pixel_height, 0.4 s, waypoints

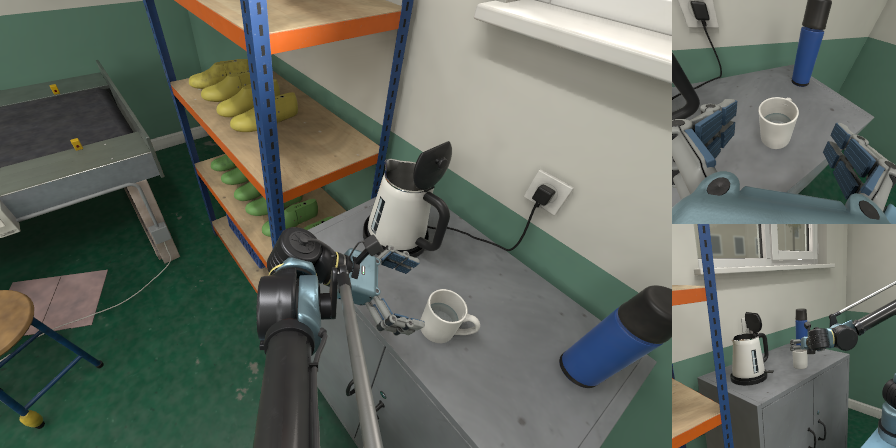R 180 567 369, 92 39 -3, -8 9 -99, 120. Camera 704, 3 71 70, 100 -5 0

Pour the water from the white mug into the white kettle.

R420296122489495494500
